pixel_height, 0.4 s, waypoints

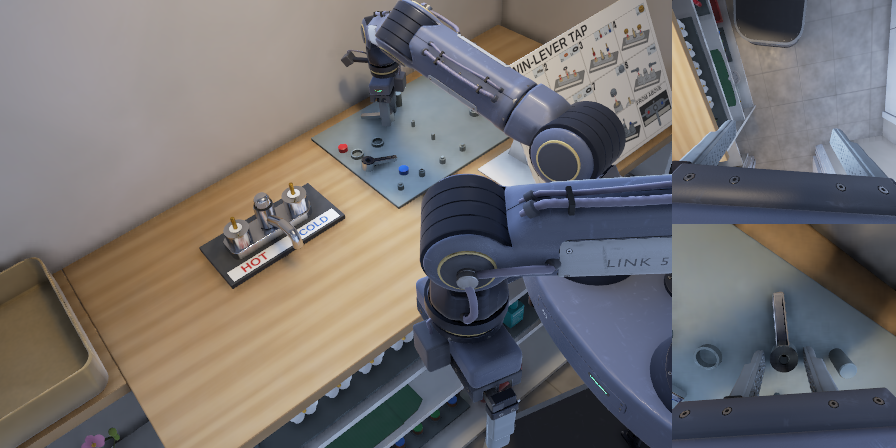R -6 949 1282, 0 100 0, 30 0 95, 44. L 47 592 340, 0 100 0, 35 0 -94, 110. Base. Camera 974, -10 71 70, 99 14 0

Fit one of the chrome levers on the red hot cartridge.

R388113025501500501478 L465384382500500500500 B500500500
